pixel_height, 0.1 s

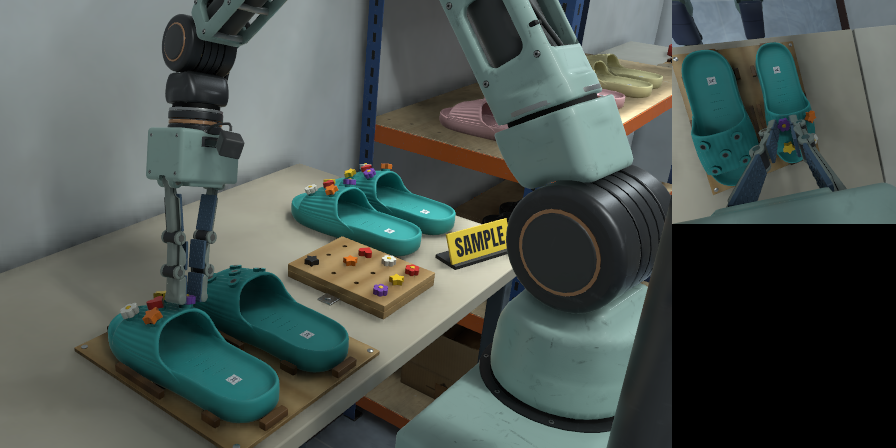R -157 444 766, -2 93 -37, -59 -31 -74, 21. Base. Camera 535, 2 42 91, 100 -5 0

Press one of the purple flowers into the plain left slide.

R186283091500500500479 B500500500
